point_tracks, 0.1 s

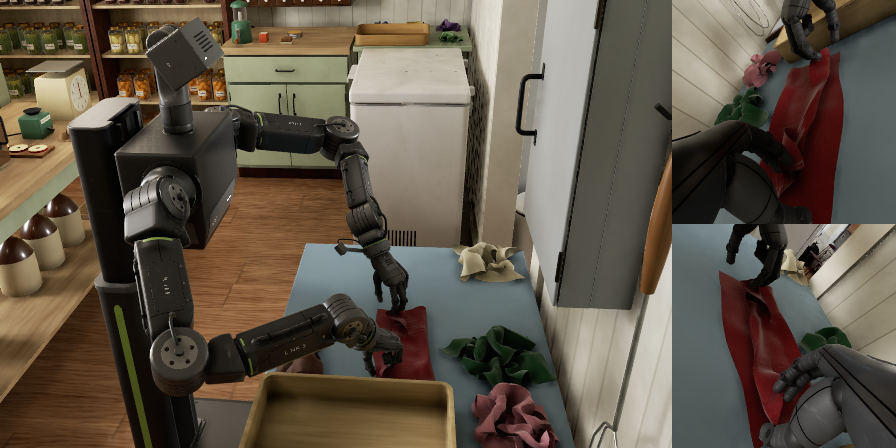R 90 287 1315, 5 88 48, 79 -33 52, 30, tips 13 18 104, 20 60 105, 6 60 105, -8 33 55, -18 33 50. L 120 184 1509, 4 89 46, -60 -35 72, 42, tips 12 -12 105, 20 -67 106, 5 -67 105, -8 -34 56, -18 -33 50. Base. Camera 1675, -3 -88 -47
0: (378.7, 317.3, 1.258)
1: (370.5, 370.9, 1.303)
2: (389.0, 360.0, 1.328)
3: (0.013, 0.018, 0.104)
4: (0.020, 0.060, 0.105)
5: (0.006, 0.060, 0.105)
6: (-0.008, 0.033, 0.055)
7: (-0.018, 0.033, 0.050)
10: (387.0, 257.6, 1.454)
11: (378.3, 296.6, 1.532)
12: (396.0, 308.3, 1.487)
13: (0.012, -0.012, 0.105)
14: (0.020, -0.067, 0.106)
15: (0.005, -0.067, 0.105)
16: (-0.008, -0.034, 0.056)
17: (-0.018, -0.033, 0.050)
base: (0.000, 0.000, 0.000)

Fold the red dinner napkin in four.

0: (386.4, 316.4, 1.261)
1: (382.8, 367.3, 1.314)
2: (401.0, 357.5, 1.331)
3: (0.013, 0.022, 0.104)
4: (0.020, 0.059, 0.105)
5: (0.006, 0.058, 0.105)
7: (-0.017, 0.032, 0.050)
10: (385.3, 254.9, 1.464)
11: (376.6, 293.7, 1.542)
12: (394.3, 305.3, 1.497)
14: (0.019, -0.067, 0.106)
15: (0.005, -0.068, 0.105)
